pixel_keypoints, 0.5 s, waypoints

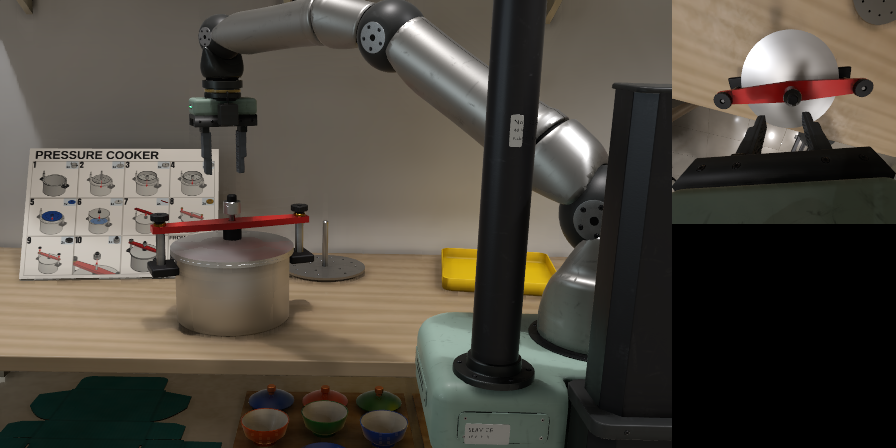R -199 -102 1311, -1 97 23, 92 -8 38, 47. Base. Camera 498, 2 -97 -23

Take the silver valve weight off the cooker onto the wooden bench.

R395341518377442518413438518 B500500500
